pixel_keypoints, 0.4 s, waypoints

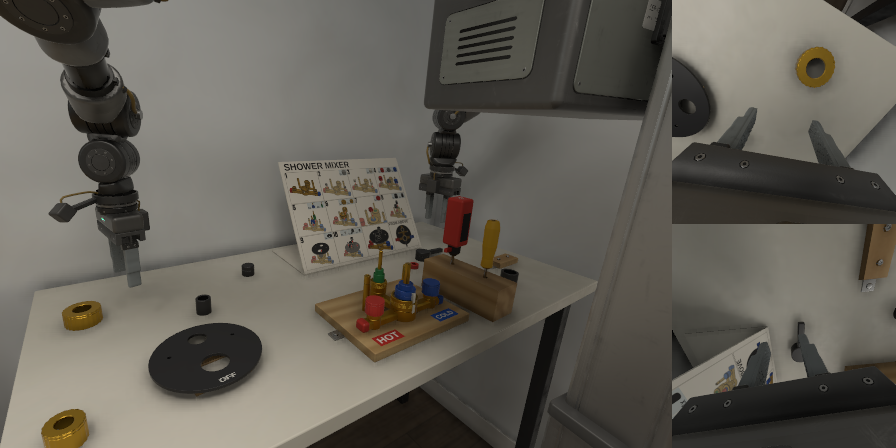R 298 -23 1074, -4 96 29, 67 24 -70, 40. L -390 90 670, -4 96 29, -71 -23 66, 73. Base. Camera 386, 4 -96 -29

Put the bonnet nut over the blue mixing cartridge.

R603428501 L239491468235577456264596483 B500500500
